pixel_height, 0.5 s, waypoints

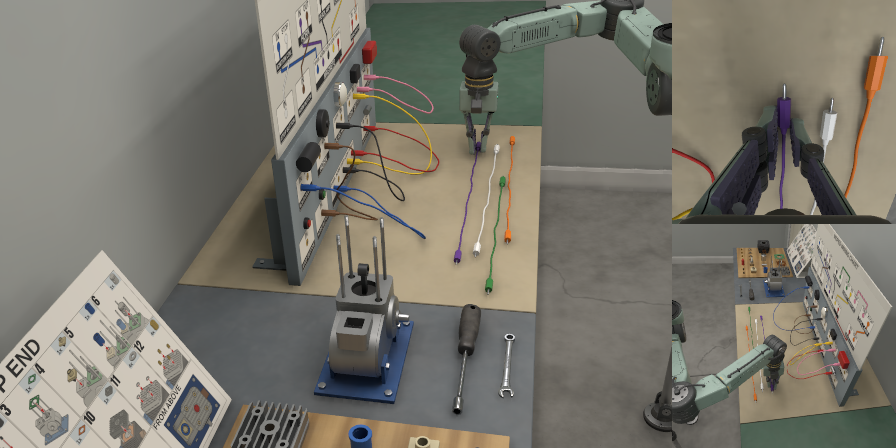R 273 792 1636, 0 100 0, 97 0 -23, 12. Base. Camera 812, -4 52 86, 100 8 0

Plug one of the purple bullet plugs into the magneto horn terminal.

R476099150512469499488 B500500500
